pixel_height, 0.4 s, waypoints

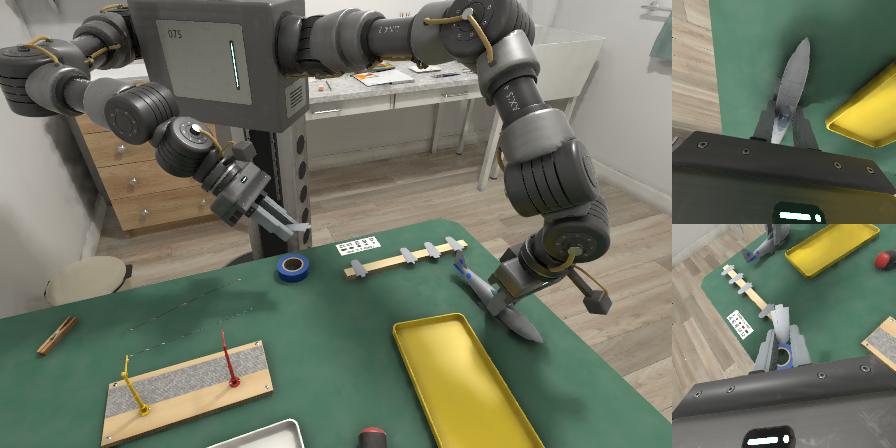R -86 388 519, 74 65 -17, -21 -2 -98, 17. L 280 488 437, -12 97 23, -90 -1 -44, 24. Camera 512, 0 59 81, 100 0 0

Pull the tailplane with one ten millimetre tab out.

R286227124500500500495 L501303025500500500524
